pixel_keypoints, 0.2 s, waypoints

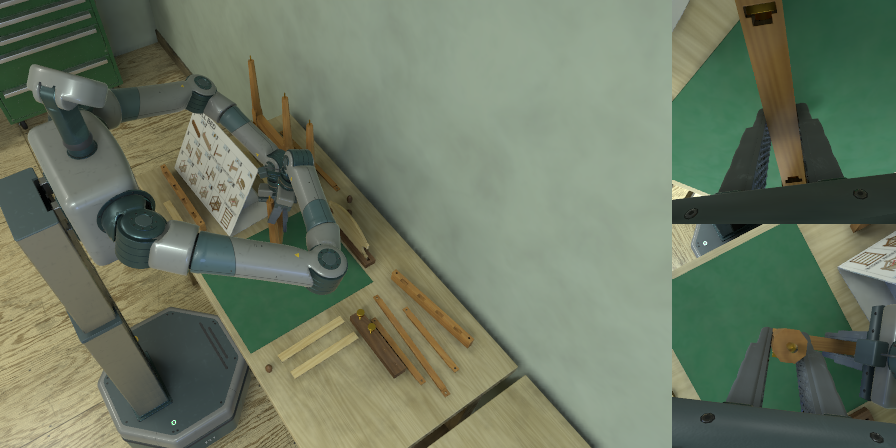R -195 -26 1757, -35 56 75, 4 -80 61, 24. L -196 13 1982, -3 82 58, 100 4 -2, 26. Base. Camera 2448, 2 -60 -80

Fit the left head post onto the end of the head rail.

R447452500436489504437483496 L442461500446504500441503500 B500501500
